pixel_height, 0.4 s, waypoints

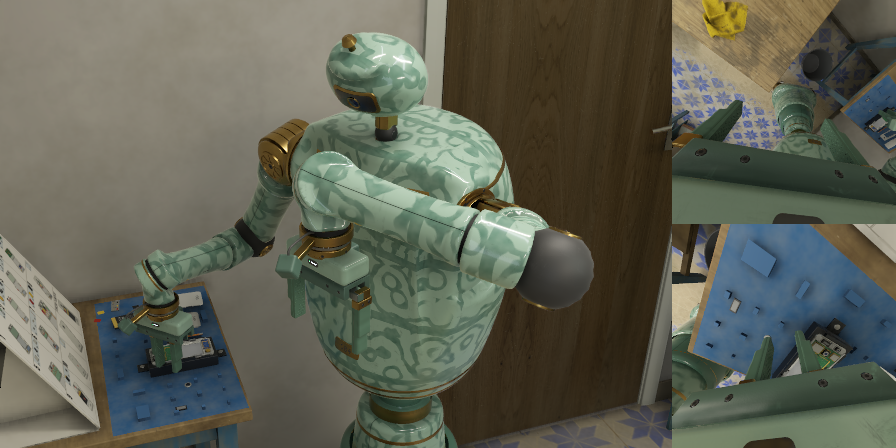R -345 1019 1387, 0 100 0, -89 0 45, 31. L -15 638 952, 0 100 0, -69 0 72, 110. Base. Camera 1074, 0 45 89, 100 1 0

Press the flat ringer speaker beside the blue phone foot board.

R174379053500438500500 L327324436 B500500500
